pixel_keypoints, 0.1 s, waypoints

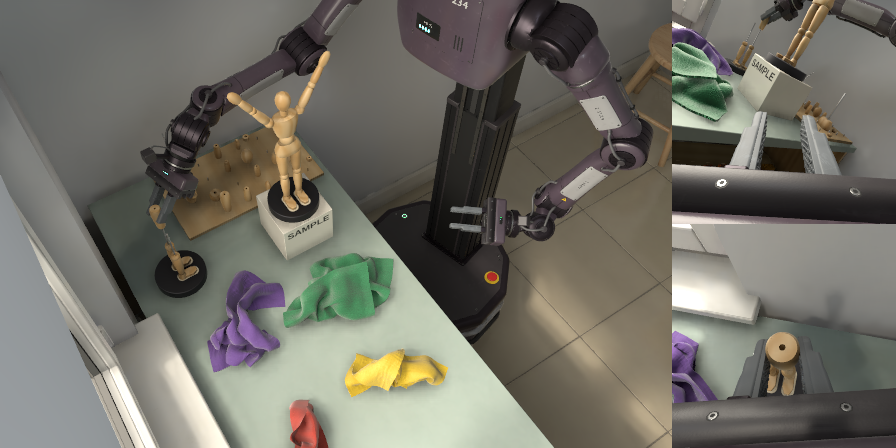R -400 -22 1522, -43 84 33, -75 -54 40, 24. L 295 -15 1680, -99 -10 -5, 9 -98 17, 30. Base. Camera 2207, -2 -58 -82

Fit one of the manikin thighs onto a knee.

R346439532332511532322500530 L665497500618475500617504500 B500500500
